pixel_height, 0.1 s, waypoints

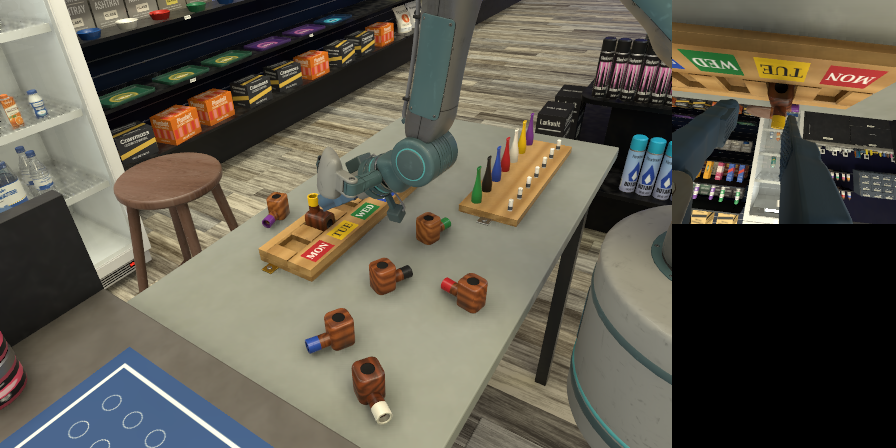R -53 467 792, -63 57 52, -70 -13 -70, 55. Base. Camera 559, -4 55 84, 100 8 0

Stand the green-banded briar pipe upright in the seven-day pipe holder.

R336197095485512496500 B501500500
